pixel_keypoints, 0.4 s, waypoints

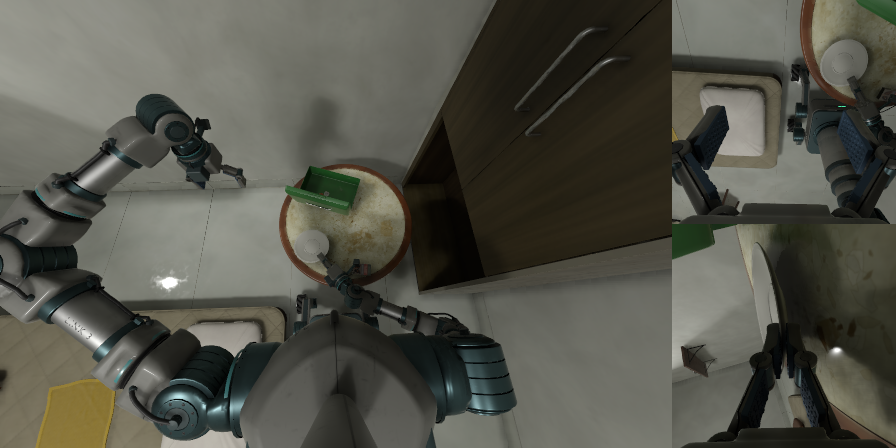R -60 138 927, -57 -54 62, 24 61 76, 3. L -301 -105 601, 0 36 93, 100 -5 2, 96. Camera 1460, 0 -36 -93

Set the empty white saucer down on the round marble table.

R501578500483545494485551505 L362398500409439500366442500
